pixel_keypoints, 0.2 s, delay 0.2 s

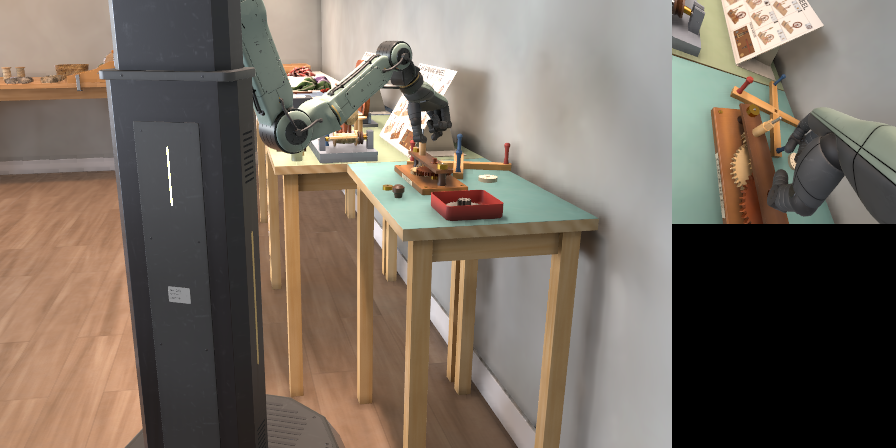R 250 -215 1768, 18 97 15, 65 -23 72, 18, tips 22 30 129, 23 83 131, 8 53 90, -13 49 79. Base. Camera 1216, -1 -96 -29

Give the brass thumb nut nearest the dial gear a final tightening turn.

R592316474595388476600383484t500501499i500500500m500500499r500500500 B500500500
